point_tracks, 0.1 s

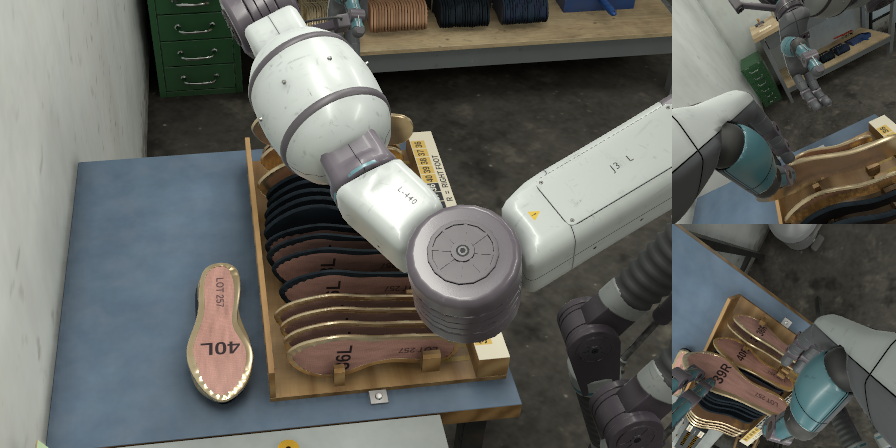R 28 -276 1532, 12 83 -55, -11 56 82, 79, tips 22 8 153, 30 107 155, 6 107 154. L -62 -191 1442, 12 71 70, 14 68 -72, 3, tips 21 -44 153, 30 -66 155, 5 -67 154. Base. Camera 993, 1 -75 -66
0: (343.1, -3.1, 1.598)
1: (356.4, 26.8, 1.492)
2: (348.4, 70.9, 1.573)
3: (0.022, 0.008, 0.153)
4: (0.030, 0.107, 0.155)
5: (0.006, 0.107, 0.154)
10: (280.7, 27.4, 1.359)
11: (294.3, 100.0, 1.434)
12: (292.6, 91.1, 1.451)
13: (0.021, -0.044, 0.153)
14: (0.030, -0.066, 0.155)
15: (0.005, -0.067, 0.154)
base: (0.000, 0.000, 0.000)

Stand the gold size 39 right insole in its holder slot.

0: (361.1, -9.9, 1.623)
1: (376.2, 19.3, 1.517)
2: (366.5, 63.0, 1.598)
3: (0.022, 0.009, 0.153)
4: (0.030, 0.107, 0.154)
10: (283.3, 26.1, 1.363)
11: (296.9, 98.3, 1.439)
12: (295.4, 90.5, 1.453)
13: (0.023, -0.059, 0.148)
14: (0.029, -0.055, 0.151)
15: (0.006, -0.062, 0.152)
